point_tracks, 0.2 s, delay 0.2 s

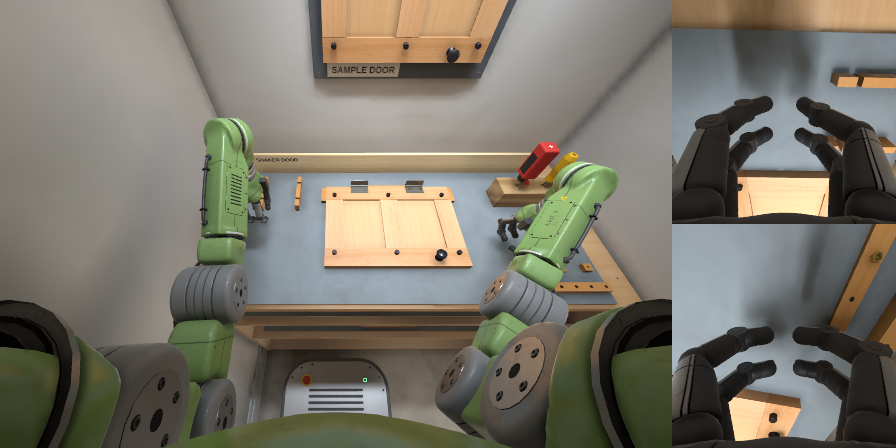R 508 56 719, 0 55 83, 28 80 -53, 16, tips 19 -16 131, 18 16 130, -18 16 130, -18 -16 131. L -220 -34 720, 0 56 83, 0 -83 56, 22, tips 19 19 146, 18 -19 147, -18 -20 147, -18 20 146. Base. Head 0 56. Camera 682, 0 -56 -83
0: (539.0, 219.0, 0.619)
1: (506.6, 237.4, 0.729)
2: (514.6, 247.8, 0.710)
3: (0.019, -0.016, 0.131)
4: (0.018, 0.016, 0.130)
5: (-0.018, 0.016, 0.130)
6: (-0.018, -0.016, 0.131)
10: (246.8, 182.5, 0.620)
11: (260.4, 205.4, 0.732)
12: (257.8, 217.1, 0.708)
13: (0.019, 0.019, 0.146)
14: (0.018, -0.019, 0.147)
15: (-0.018, -0.020, 0.147)
16: (-0.018, 0.020, 0.146)
base: (0.000, 0.000, 0.000)
head: (-0.002, 0.978)

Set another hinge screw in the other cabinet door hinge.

0: (578.8, 239.0, 0.590)
1: (540.4, 254.9, 0.700)
2: (546.8, 266.6, 0.680)
6: (-0.018, -0.016, 0.130)
10: (247.0, 182.4, 0.620)
11: (260.5, 205.3, 0.732)
12: (258.0, 217.1, 0.708)
13: (0.019, 0.019, 0.147)
